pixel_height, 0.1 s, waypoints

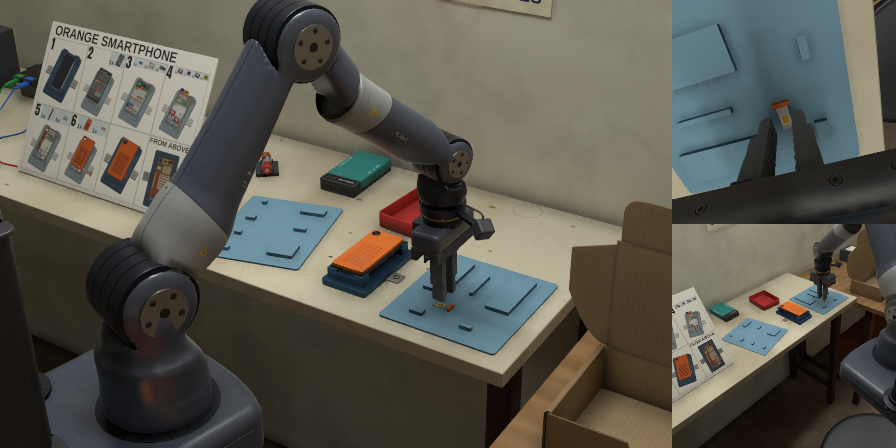R 132 925 1446, 2 100 -1, -57 0 -82, 17. Camera 963, -2 49 87, 100 4 0

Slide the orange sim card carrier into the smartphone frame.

R451285048497500496511
